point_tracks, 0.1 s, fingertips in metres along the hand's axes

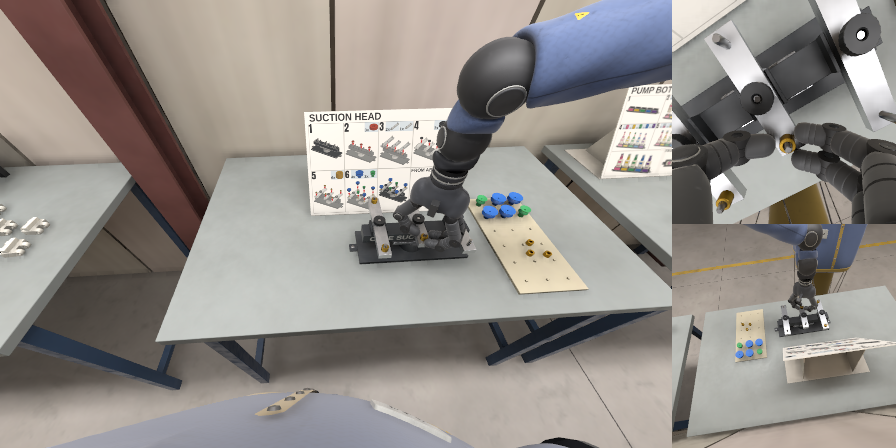R 209 33 597, 1 65 76, 86 38 -34, 17, tips 0 -20 158, 15 19 160, -15 19 160. Base. Camera 577, 0 -66 -76
0: (436.0, 200.9, 0.506)
1: (413.9, 233.7, 0.603)
2: (428.7, 239.7, 0.591)
3 thumb: (0.000, -0.020, 0.158)
4 index: (0.015, 0.019, 0.160)
5 middle: (-0.015, 0.019, 0.160)
base: (0.000, 0.000, 0.000)

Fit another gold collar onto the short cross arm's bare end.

0: (437.0, 198.5, 0.501)
1: (414.6, 231.9, 0.598)
2: (429.7, 238.0, 0.585)
